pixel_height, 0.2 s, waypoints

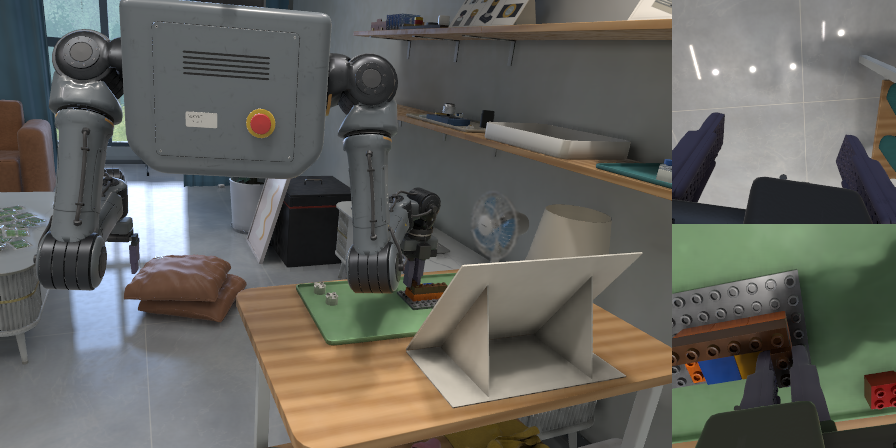R 238 536 1213, 0 100 0, -95 0 -33, 15. L -506 525 1146, 0 100 0, 99 0 10, 94. Base. Camera 591, 2 31 95, 100 -8 0

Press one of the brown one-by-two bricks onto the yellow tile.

R411280053500500500485 L111266065 B500500500
